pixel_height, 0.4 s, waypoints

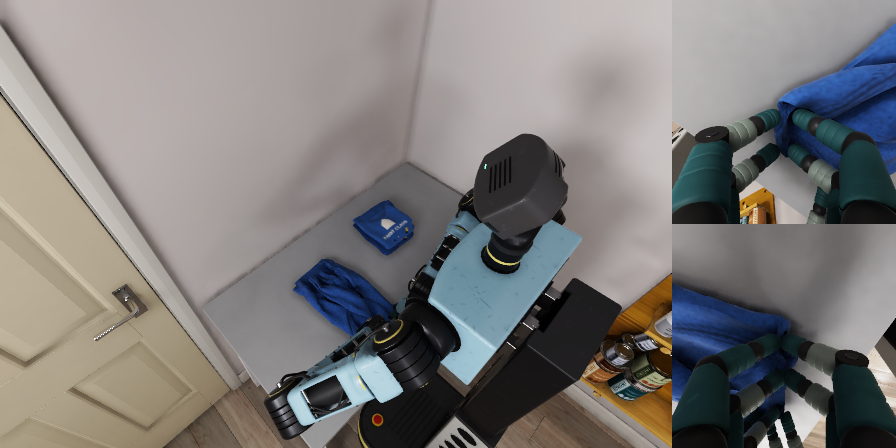R 193 1124 523, -21 98 -5, 81 15 -56, 0, tips 18 -11 128, 19 5 126, -19 6 126, -19 -5 126. L 110 1126 439, 5 98 17, -18 -16 97, 9, tips 18 15 130, 19 -10 129, -19 -12 129, -19 11 129. Base. Camera 1146, -1 76 65, 100 2 0

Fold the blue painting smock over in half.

R398322023500500499500t500516493i500479488m500479488r500520488 L376347021499500501491t500481491i500527485m500527485r500472485 B499500500
